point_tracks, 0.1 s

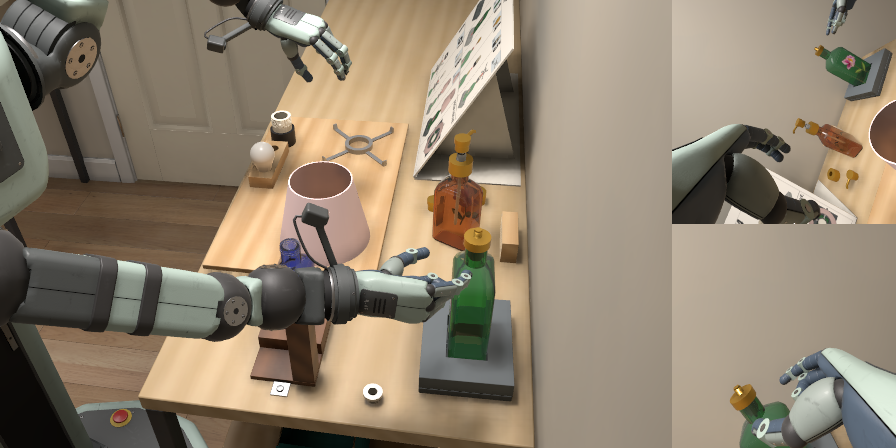R 123 47 804, 67 -34 66, 74 40 -54, 30, tips 12 10 104, 12 69 105, 5 37 62, -8 34 56. L -18 -233 1081, 46 67 58, -77 -3 64, 56, tips 13 -5 104, 20 -74 105, 5 -73 105, -8 -34 55. Base. Camera 1545, -5 -77 -64
0: (376.4, 307.5, 0.724)
1: (424.3, 254.9, 0.817)
2: (459.9, 273.8, 0.790)
3: (0.012, 0.010, 0.104)
4: (0.012, 0.069, 0.105)
5: (0.005, 0.037, 0.062)
6: (-0.008, 0.034, 0.056)
10: (284.6, 6.4, 1.011)
11: (305.1, 75.1, 1.105)
12: (342.5, 69.6, 1.056)
13: (0.013, -0.005, 0.104)
14: (0.020, -0.074, 0.105)
15: (0.005, -0.073, 0.105)
16: (-0.008, -0.034, 0.055)
base: (0.000, 0.000, 0.000)

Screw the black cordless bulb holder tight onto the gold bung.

0: (376.7, 308.1, 0.724)
1: (424.6, 255.4, 0.817)
2: (460.3, 274.3, 0.790)
3: (0.013, 0.010, 0.104)
4: (0.013, 0.069, 0.105)
5: (0.005, 0.037, 0.063)
10: (278.5, 8.9, 1.058)
11: (292.3, 76.4, 1.152)
12: (330.5, 71.7, 1.109)
13: (0.013, -0.004, 0.104)
